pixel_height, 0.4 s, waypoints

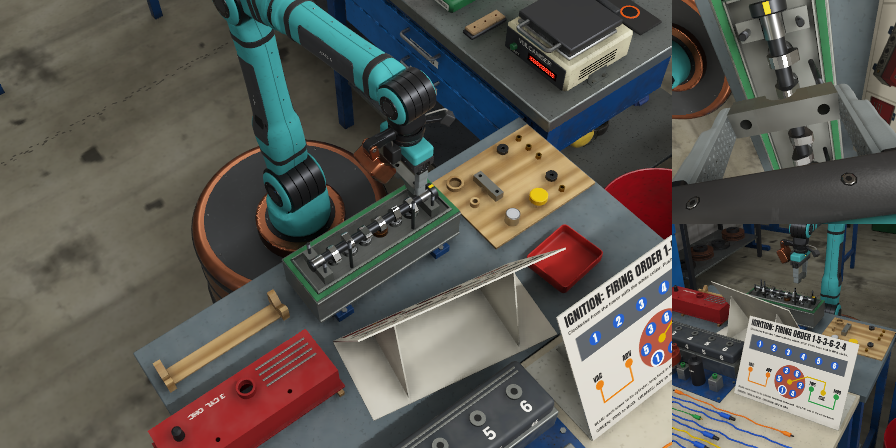R 50 1315 1058, -1 100 -1, 57 0 -82, 79. Camera 1553, -6 81 58, 100 7 0

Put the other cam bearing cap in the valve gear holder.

R462154191501500499490
